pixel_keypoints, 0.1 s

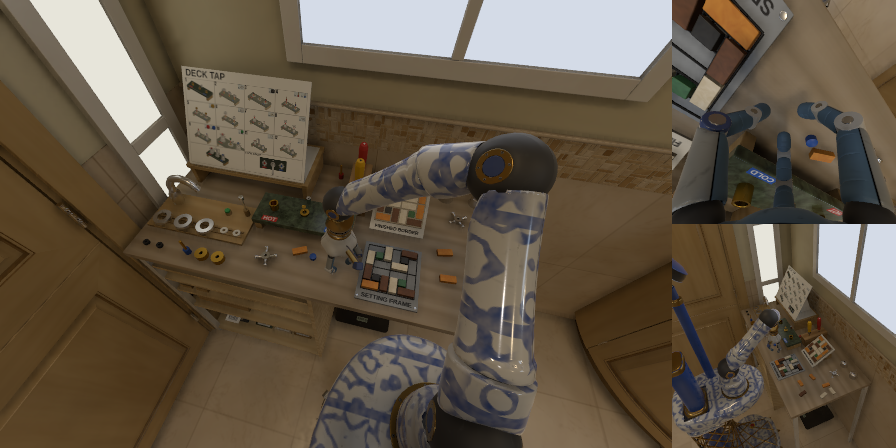R 7 106 802, 0 59 80, -100 0 0, 37, tips 0 -26 146, 23 13 146, -23 13 147. Base. Camera 750, 0 -60 -80

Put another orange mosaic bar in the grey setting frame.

R482510515495543516473545512t500499500i500500500m500500500 B500500500
